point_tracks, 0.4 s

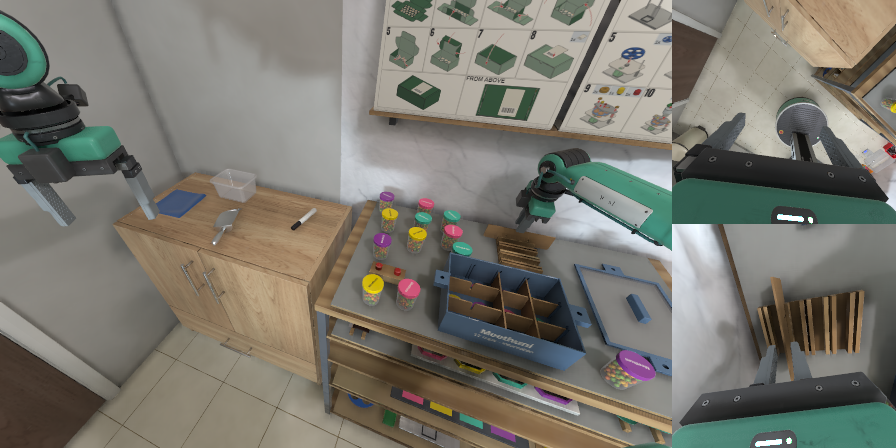R 534 2 765, 7 65 76, -35 73 -59, 21. L -342 -17 399, 0 77 64, 99 -9 10, 110. Base. Camera 574, 0 -77 -64
0: (541.9, 193.3, 0.675)
1: (519.7, 218.7, 0.778)
2: (520.7, 229.1, 0.753)
10: (53.2, 132.9, 0.322)
11: (153.2, 208.4, 0.405)
12: (59.7, 215.4, 0.392)
base: (0.000, 0.000, 0.000)

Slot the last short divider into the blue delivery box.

0: (534.4, 198.0, 0.709)
1: (514.2, 227.0, 0.801)
2: (516.1, 235.8, 0.772)
10: (53.9, 132.9, 0.323)
11: (153.5, 208.2, 0.406)
12: (60.2, 215.3, 0.393)
